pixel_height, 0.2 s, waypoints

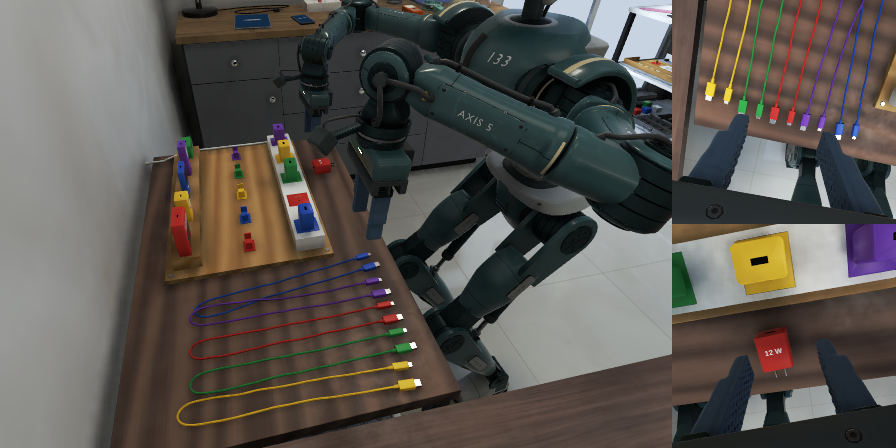R -63 518 1040, -9 100 -2, -30 0 95, 52. L 45 380 499, -9 100 -2, -25 0 97, 56. Base. Camera 614, 0 62 79, 100 0 0

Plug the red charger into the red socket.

R312140080506500481500 L366216233500500501500 B500500500
